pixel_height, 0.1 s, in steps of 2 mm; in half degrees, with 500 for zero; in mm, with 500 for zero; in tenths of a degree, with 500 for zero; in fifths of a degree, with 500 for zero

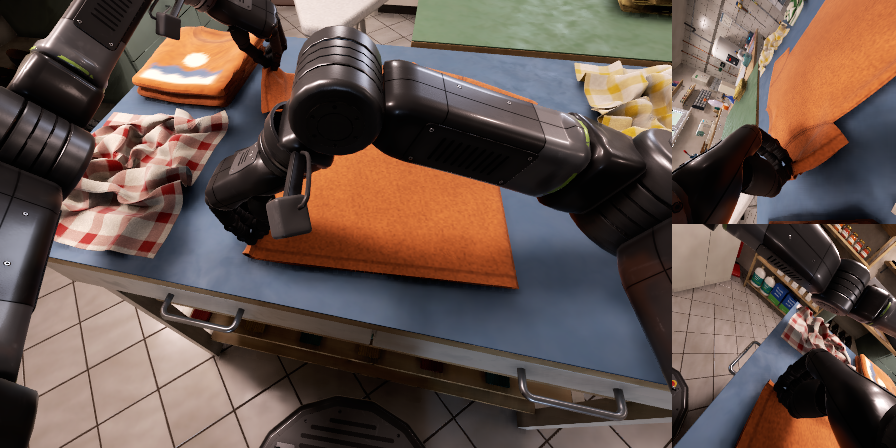R -108 342 218, 0 100 0, -99 0 15, 0, tips 15 49 121, 23 56 127, 4 49 125, -12 51 121, -28 53 109. L -137 322 580, 1 94 34, -100 3 -3, 0, tips 17 -47 121, 21 -59 126, 4 -51 124, -12 -49 122, -27 -51 109. Base. Head 9 46. Camera 1239, -2 83 56, 100 3 0

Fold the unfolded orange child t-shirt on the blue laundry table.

R255232449500500499500t499494501i500498499m500502501r500501500l500501500 L266061459t503477487i499522491m500505497r500500500l500500500 B500500500 E499500
